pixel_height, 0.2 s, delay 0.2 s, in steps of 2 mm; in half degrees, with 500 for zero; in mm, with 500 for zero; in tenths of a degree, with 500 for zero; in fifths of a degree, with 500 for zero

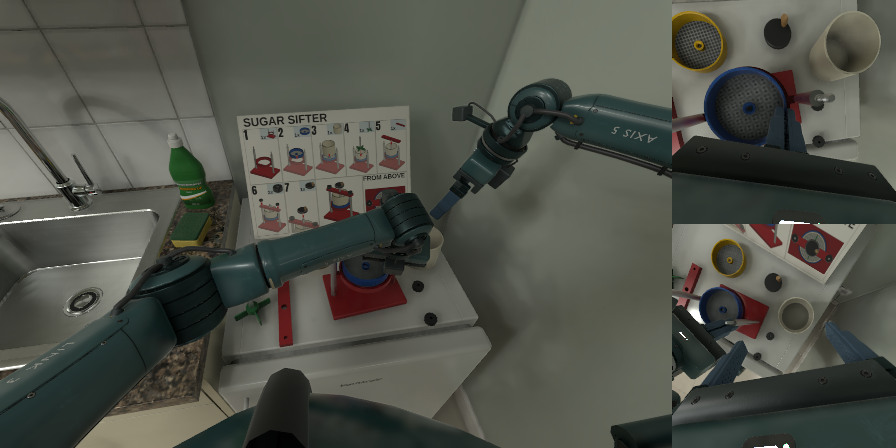R 226 346 449, -27 94 22, 62 0 78, 110. L 111 465 377, 6 93 37, 99 0 -17, 3. Base. Head -8 43. Camera 1426, 0 68 73, 100 0 0

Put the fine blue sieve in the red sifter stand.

R449196540 L388264478500500500498 B500500500
